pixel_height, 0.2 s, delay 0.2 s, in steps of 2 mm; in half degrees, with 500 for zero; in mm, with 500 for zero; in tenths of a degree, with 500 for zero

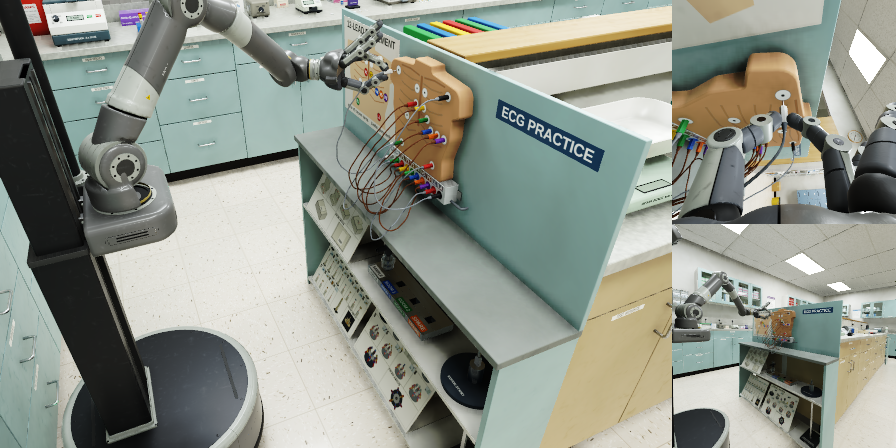R 119 441 1422, 99 2 -12, 0 -98 -19, 4, tips 0 -15 175, 30 125 156, 0 13 177, -30 121 160. Base. Camera 1580, -1 56 83, 100 2 0

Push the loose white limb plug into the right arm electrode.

R383070570500500499496t500526487i500501499m500460475r500505495
